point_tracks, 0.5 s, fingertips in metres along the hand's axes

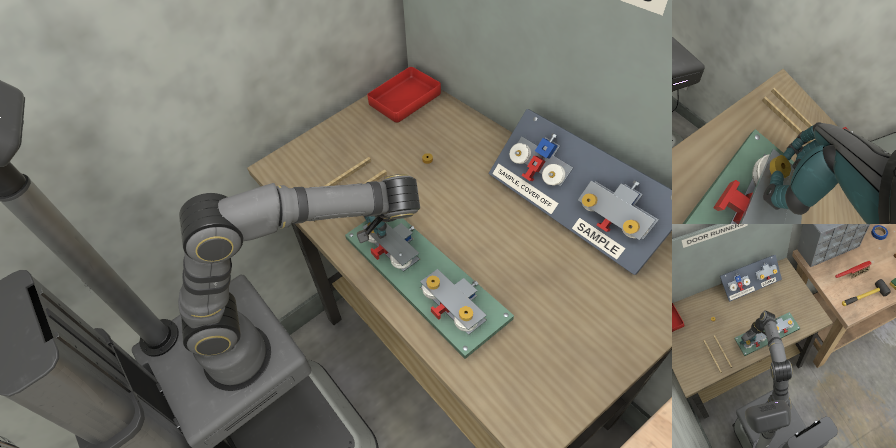R 80 8 1080, 17 62 77, -46 -64 62, 10, tips 15 23 90, 15 55 91, 5 37 58. Base. Camera 891, -17 -61 -77
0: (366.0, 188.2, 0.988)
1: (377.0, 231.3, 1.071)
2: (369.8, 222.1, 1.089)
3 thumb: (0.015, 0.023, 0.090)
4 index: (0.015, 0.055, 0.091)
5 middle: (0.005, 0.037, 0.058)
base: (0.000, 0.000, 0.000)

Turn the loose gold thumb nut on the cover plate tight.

0: (365.5, 189.9, 0.988)
1: (369.6, 231.2, 1.077)
2: (375.7, 225.0, 1.084)
3 thumb: (0.016, 0.041, 0.081)
4 index: (0.018, 0.038, 0.082)
5 middle: (0.005, 0.037, 0.054)
